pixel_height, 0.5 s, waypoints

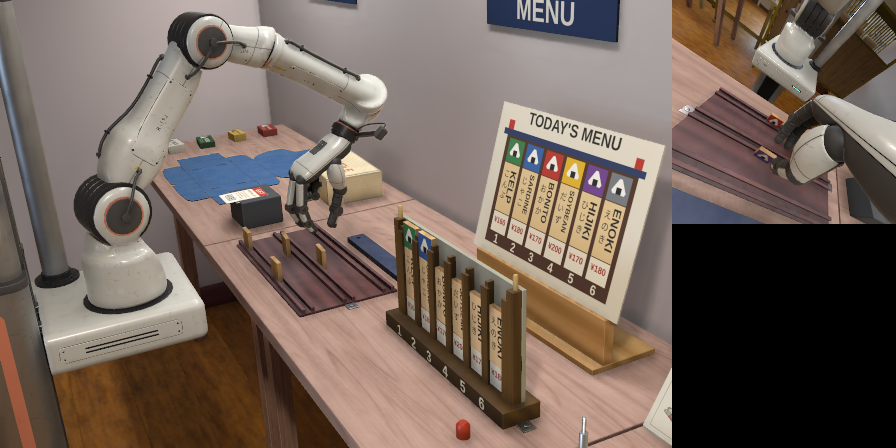R -81 627 1665, 0 100 -1, -93 0 -36, 28, tips 21 42 177, 34 91 178, 9 91 178, -14 57 94, -30 55 85. Base. Camera 732, -3 36 93, 100 8 0

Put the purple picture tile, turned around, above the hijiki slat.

R320221101502504500501t500500500m500501500r500500500l500500499 B500500500
